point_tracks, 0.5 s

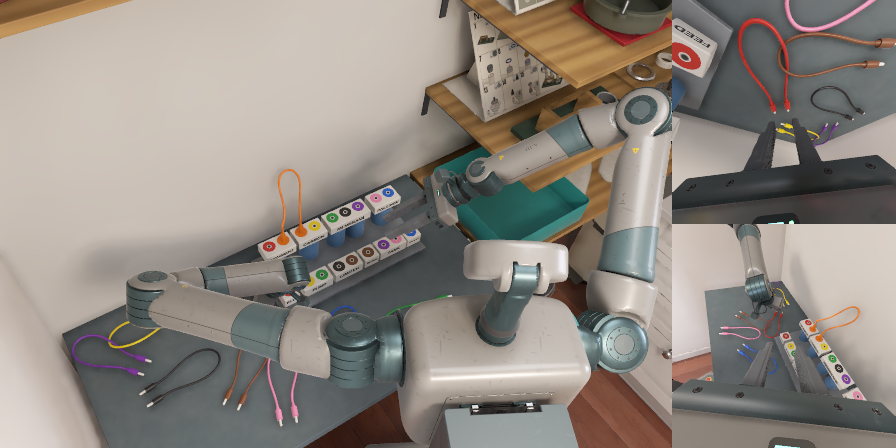R 130 5 1530, -78 42 47, -5 -79 62, 40. L -262 216 1664, -63 39 67, -18 77 -62, 31. Base. Camera 1559, 3 -62 -78
0: (431.5, 203.1, 1.474)
1: (390.5, 234.9, 1.512)
2: (387.8, 215.1, 1.549)
10: (260.0, 291.1, 1.584)
11: (232.0, 314.0, 1.649)
12: (237.4, 297.6, 1.680)
base: (0.000, 0.000, 0.000)

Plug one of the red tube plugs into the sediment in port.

0: (431.4, 203.1, 1.474)
1: (390.3, 234.9, 1.512)
2: (387.7, 215.1, 1.549)
10: (264.8, 295.1, 1.625)
11: (233.2, 311.9, 1.689)
12: (240.2, 296.2, 1.719)
